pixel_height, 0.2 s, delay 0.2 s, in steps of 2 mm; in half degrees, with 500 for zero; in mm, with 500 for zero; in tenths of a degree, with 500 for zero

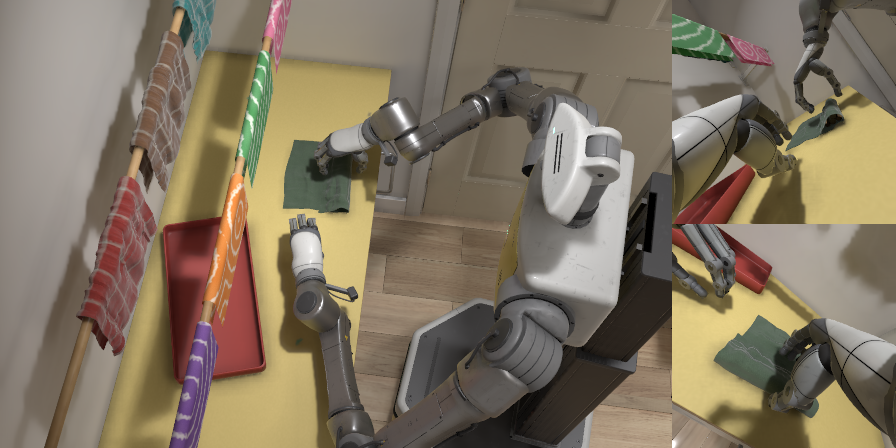R 16 1631 1024, -5 100 1, -100 -5 8, 66, tips 12 10 134, 25 91 136, 6 91 135, -11 92 132. L -64 1638 850, -12 74 66, 13 67 -73, 24, tips 15 -31 134, 25 -71 135, 6 -71 135, -11 -71 131. Base. Camera 2441, 0 88 47, 100 0 0

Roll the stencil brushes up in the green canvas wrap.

R342173396499500495490t500504500i500496500m500497500r500497500 L307234401500500500501t500500500i500500500m500500500
